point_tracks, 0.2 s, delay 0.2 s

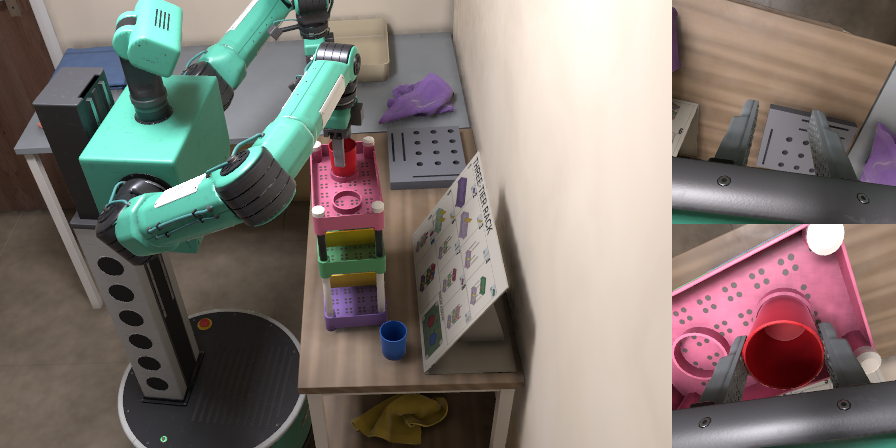R 15 -151 1496, 6 74 67, 21 -66 72, 57. L -41 -349 1738, 8 74 67, -5 -67 74, 42. Base. Camera 1269, -7 -74 -67
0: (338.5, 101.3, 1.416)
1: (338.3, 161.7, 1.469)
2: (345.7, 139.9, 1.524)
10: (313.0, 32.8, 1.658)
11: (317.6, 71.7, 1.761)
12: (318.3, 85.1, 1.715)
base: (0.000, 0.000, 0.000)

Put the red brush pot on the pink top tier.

0: (339.0, 103.9, 1.420)
1: (339.2, 162.7, 1.476)
2: (345.6, 143.5, 1.524)
10: (313.0, 32.8, 1.657)
11: (317.5, 71.7, 1.761)
12: (318.3, 85.1, 1.715)
